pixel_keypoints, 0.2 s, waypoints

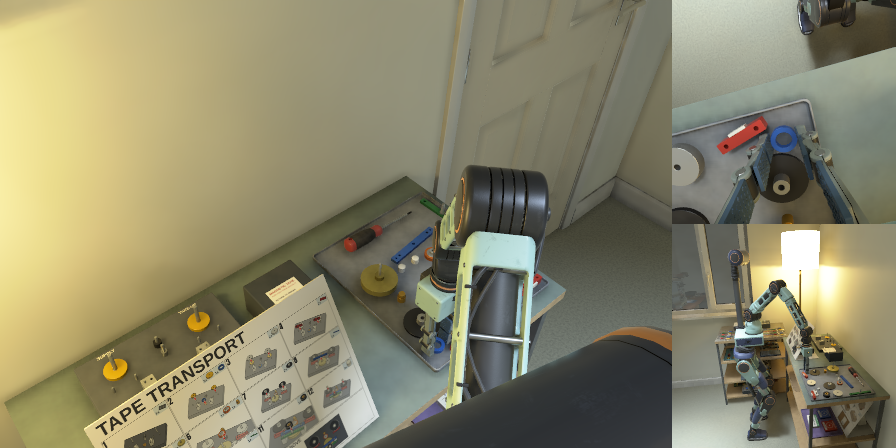R 197 227 1243, 0 71 70, -77 45 -45, 33. Base. Camera 1056, 0 -72 -70

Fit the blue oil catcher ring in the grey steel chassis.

R603601490605650490587669492 B500500500
